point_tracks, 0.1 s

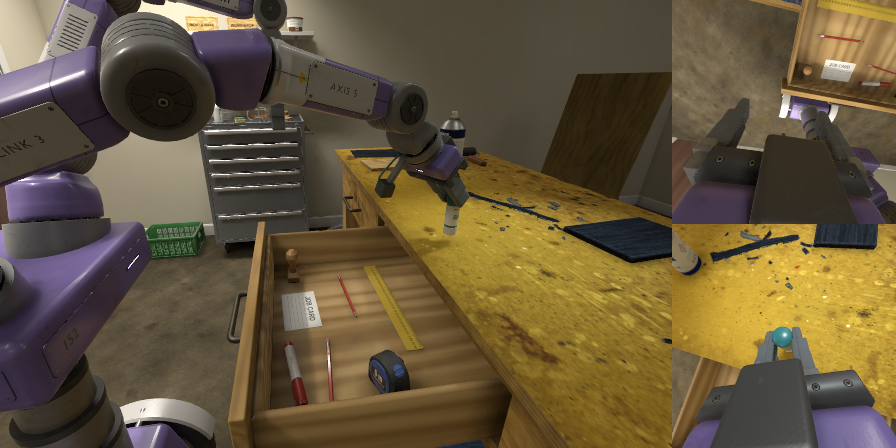R 216 -53 619, 59 51 62, 53 33 -78, 24. L -135 -241 794, 1 92 39, 15 39 -91, 94. Camera 1216, -1 -92 -39
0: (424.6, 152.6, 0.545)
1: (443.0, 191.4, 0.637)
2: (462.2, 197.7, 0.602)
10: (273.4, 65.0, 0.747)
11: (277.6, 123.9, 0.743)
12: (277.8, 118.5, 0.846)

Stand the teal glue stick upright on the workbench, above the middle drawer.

0: (424.9, 153.1, 0.546)
1: (444.9, 191.9, 0.635)
2: (461.5, 197.4, 0.605)
10: (273.3, 64.9, 0.747)
11: (277.5, 123.9, 0.743)
12: (277.7, 118.5, 0.846)
